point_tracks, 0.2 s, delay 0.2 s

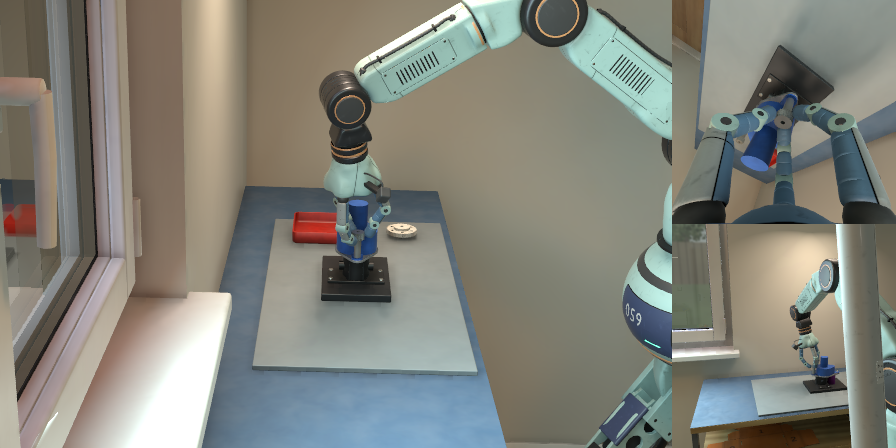R 36 13 1906, 9 83 55, -99 11 -1, 21, tips 0 -19 146, 17 10 147, -14 8 147. Base. Camera 781, 3 -94 -34
0: (350.6, 169.9, 1.840)
1: (368.3, 229.0, 1.906)
2: (344.3, 231.7, 1.906)
3: (0.000, -0.019, 0.146)
4: (0.017, 0.010, 0.147)
5: (-0.014, 0.008, 0.147)
base: (0.000, 0.000, 0.000)

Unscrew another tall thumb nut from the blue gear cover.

0: (352.6, 170.6, 1.839)
1: (362.5, 229.7, 1.907)
2: (350.2, 231.7, 1.905)
3: (0.000, -0.011, 0.143)
4: (0.005, 0.003, 0.141)
5: (-0.003, 0.002, 0.140)
